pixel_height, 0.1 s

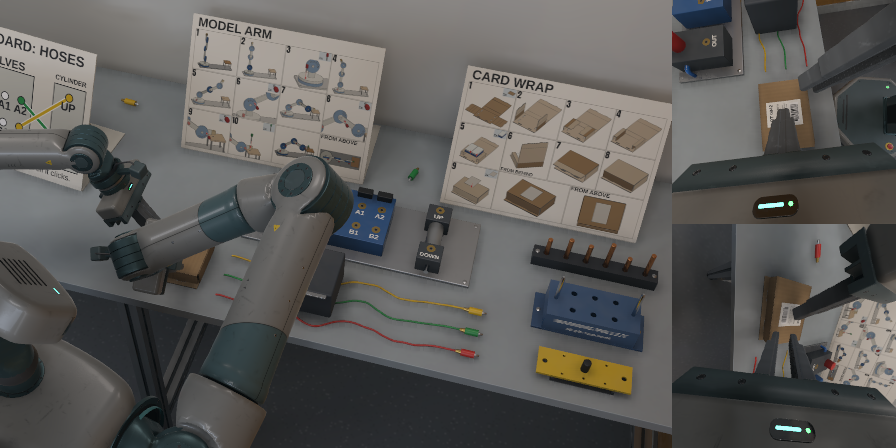R -253 1402 1072, 14 79 60, 18 -61 77, 19. L -285 1428 1135, 48 87 -11, -22 0 -98, 0. Base. Camera 1488, 3 77 64, 100 -4 0

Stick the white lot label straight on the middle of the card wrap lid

R199249105490500503509 L163247054500500500500
